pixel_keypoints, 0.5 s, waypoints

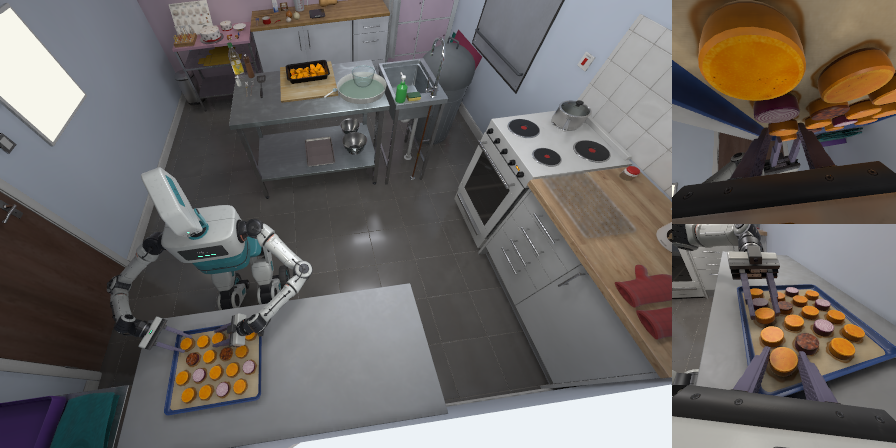R -685 545 1253, 84 46 29, -27 82 -50, 51. L -543 523 1259, -82 41 40, 13 81 -58, 51. Base. Camera 2138, -5 -55 -83

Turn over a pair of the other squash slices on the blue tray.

R318660473348668449344680494 L394655469371671466381661476 B500500500
